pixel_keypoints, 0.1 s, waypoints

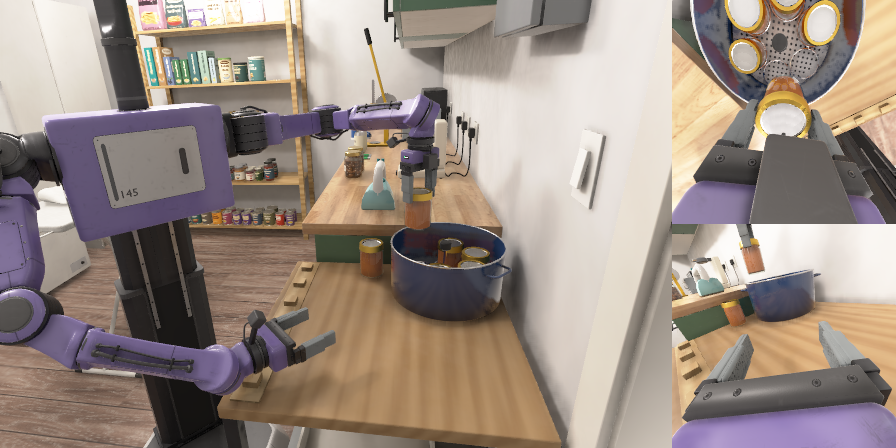R -43 215 822, 81 -25 53, 58 27 -77, 92. L 220 -77 1037, 5 93 36, -82 24 -51, 71. Base. Camera 586, -5 -93 -36

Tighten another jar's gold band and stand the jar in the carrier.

R426686499465633499493671499 L587395523576467521594456522 B500500500
